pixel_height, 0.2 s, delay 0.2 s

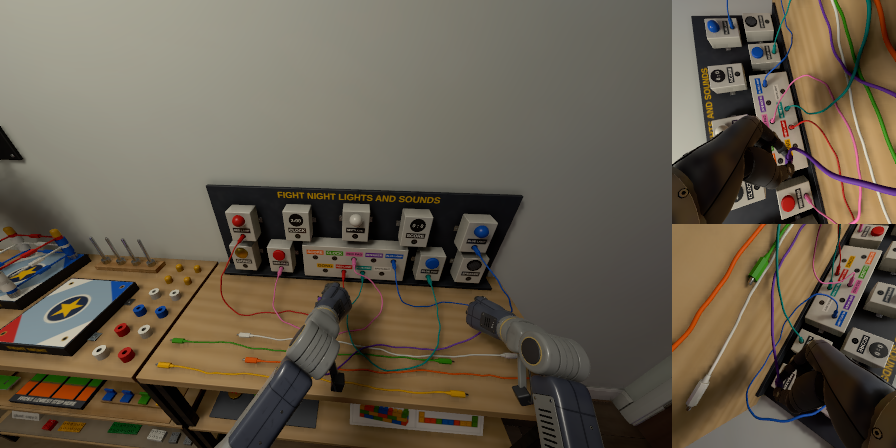R 401 540 398, 64 49 59, -75 25 61, 2, tips 14 34 124, 16 58 126, 7 45 65, -10 42 58, -22 41 53. L -33 513 418, -45 58 68, -82 2 -57, 2, tips 14 -34 125, 16 -57 126, 7 -44 65, -10 -43 57, -22 -41 52. Base. Camera 627, 0 54 84, 100 0 0

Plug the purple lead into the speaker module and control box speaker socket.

R484309064493476494498t501508498i501492497m500500500l500500500 L358295113499532501498t502486495i502513495m500500498r500500499l501499499 B500500500
